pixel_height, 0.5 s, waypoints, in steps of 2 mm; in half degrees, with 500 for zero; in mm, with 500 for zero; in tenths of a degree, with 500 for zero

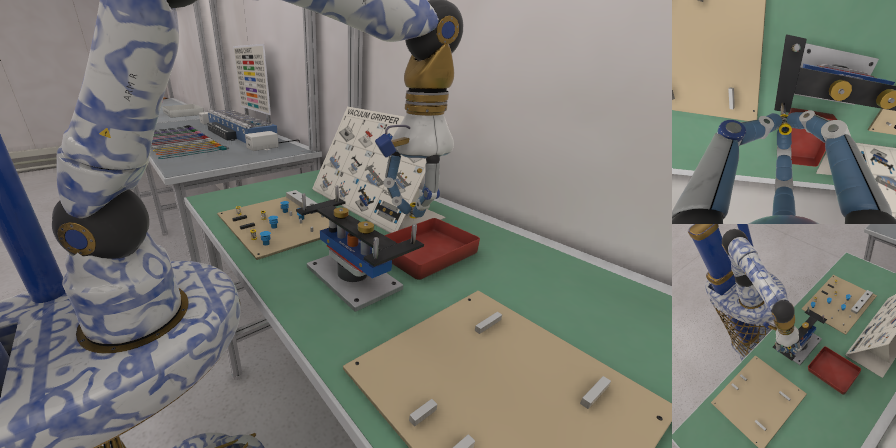R 128 225 520, -1 100 0, -24 0 97, 8, tips 0 -12 146, 12 6 146, -10 6 146. Base. Camera 1269, -1 44 90, 100 1 0

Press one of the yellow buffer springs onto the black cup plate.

R416210518503500504492t500509496i485492491m512496494 B500500500
